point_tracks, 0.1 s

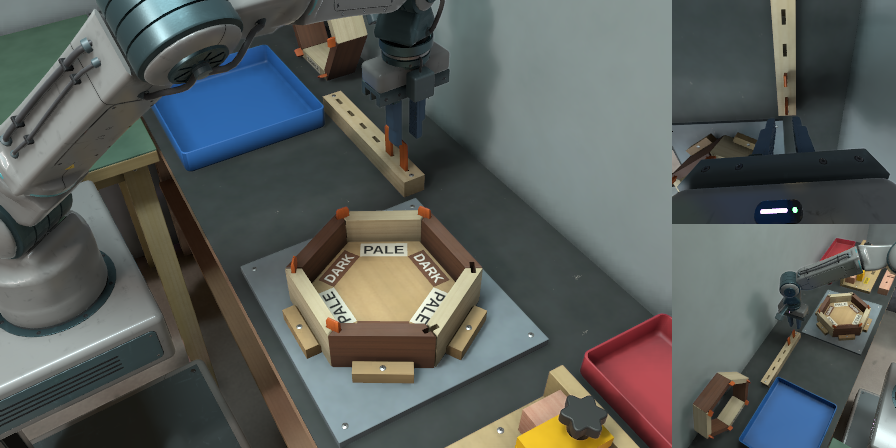R 99 -132 958, 7 73 68, 87 -37 32, 24. Camera 654, -7 -73 -68
0: (404.9, 55.4, 0.876)
1: (391.5, 136.0, 0.951)
2: (417.2, 125.9, 0.965)

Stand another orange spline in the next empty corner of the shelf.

0: (403.8, 53.3, 0.888)
1: (390.4, 132.8, 0.964)
2: (416.4, 123.4, 0.976)
